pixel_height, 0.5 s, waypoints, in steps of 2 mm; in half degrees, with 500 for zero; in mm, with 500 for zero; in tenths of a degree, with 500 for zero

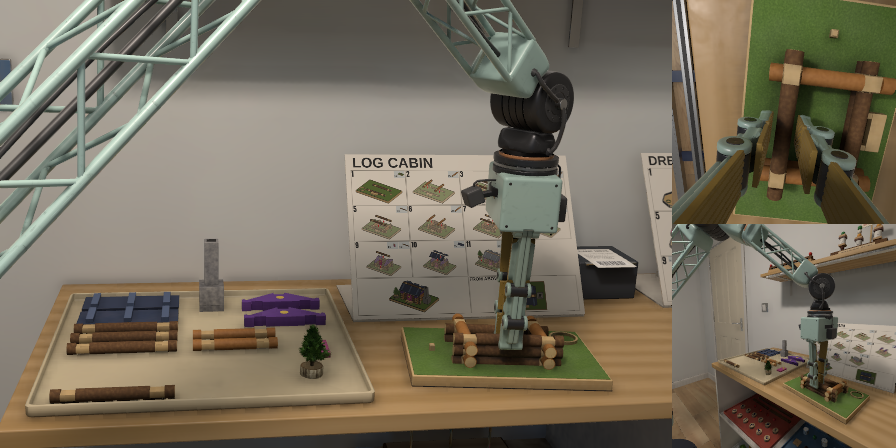R 271 463 1199, -1 100 1, 0 -1 100, 26. Base. Camera 1355, 1 25 97, 100 -3 0

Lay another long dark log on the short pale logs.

R462297468500499499500 B500500500
